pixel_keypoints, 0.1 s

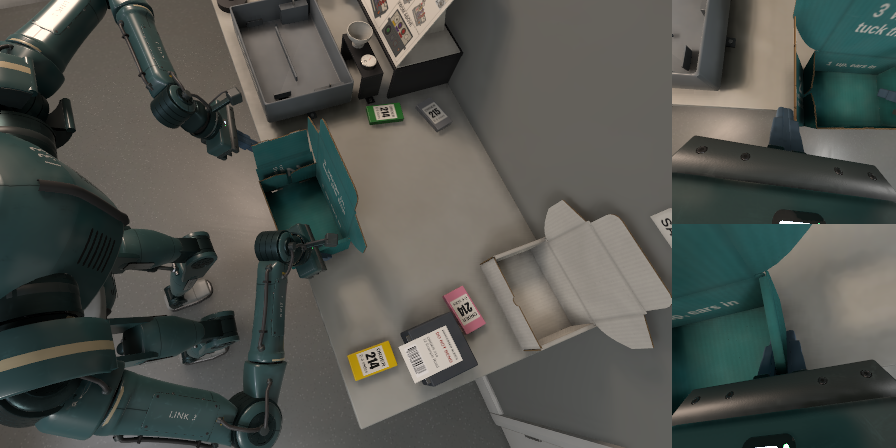R -27 71 889, 42 13 90, 38 87 -31, 9. L -193 -181 862, 52 17 84, 21 93 -31, 0. Base. Camera 1682, 7 -35 -94

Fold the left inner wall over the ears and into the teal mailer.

R461539504487537502489549505 L385366478424398485422387485 B500500500
